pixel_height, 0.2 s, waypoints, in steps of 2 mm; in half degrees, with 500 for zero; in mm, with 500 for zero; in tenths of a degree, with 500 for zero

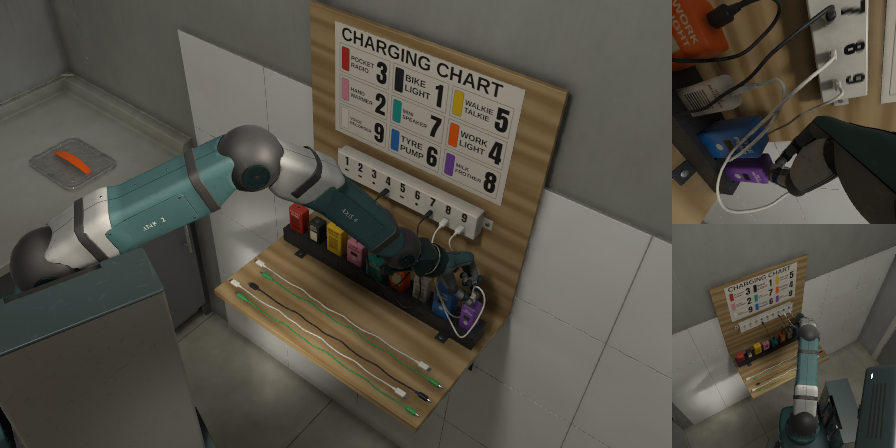R 272 1016 899, 46 84 -30, 64 -8 76, 0, tips 16 36 124, 16 56 125, 7 45 62. Base. Camera 1989, 0 67 74, 100 0 0

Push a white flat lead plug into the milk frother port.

R471299482500500501500t506533483i508466480 B500500500
